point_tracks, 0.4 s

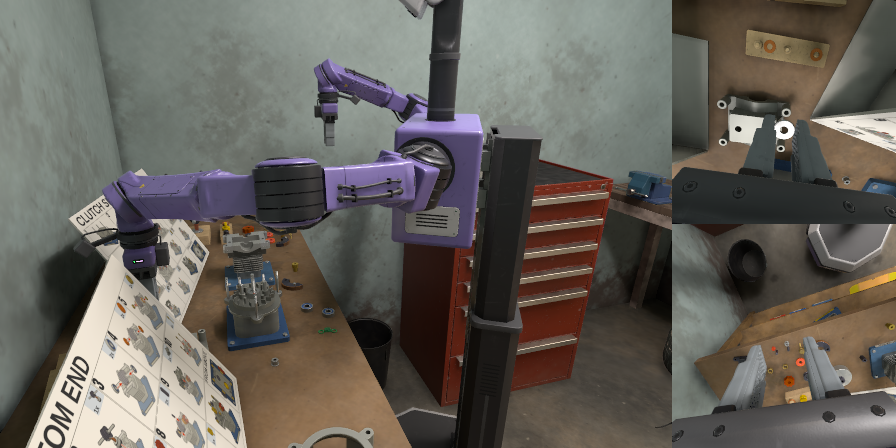R -22 -274 1384, 1 94 34, 12 34 -93, 42. L -357 150 802, 0 94 34, -32 -32 89, 21. Base. Camera 534, -1 -94 -34
0: (327.5, 102.6, 1.343)
1: (327.3, 138.8, 1.413)
2: (329.2, 141.7, 1.355)
10: (138.9, 243.5, 0.762)
11: (149.7, 296.1, 0.821)
12: (148.2, 306.5, 0.784)
base: (0.000, 0.000, 0.000)

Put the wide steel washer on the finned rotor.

0: (327.5, 102.6, 1.343)
1: (327.3, 138.8, 1.413)
2: (329.2, 141.7, 1.356)
10: (194.5, 218.3, 0.793)
11: (202.1, 272.8, 0.843)
12: (202.1, 277.3, 0.825)
base: (0.000, 0.000, -0.001)
